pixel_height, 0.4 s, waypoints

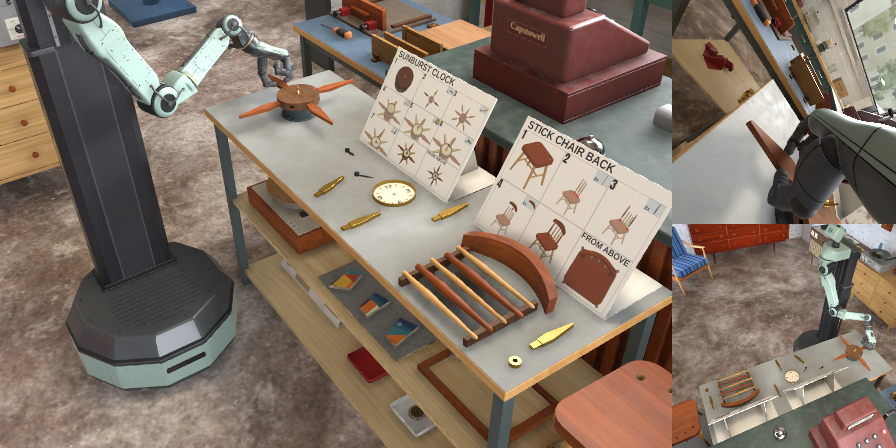R -238 1051 2203, 22 93 -31, 85 -3 52, 14, tips 23 33 129, 24 79 130, 8 54 76, -13 52 67. Base. Camera 1105, -3 60 80, 100 5 0

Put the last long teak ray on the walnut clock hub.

R280085054500500502503t500497500i500502500m500500500r500500500 B500500501
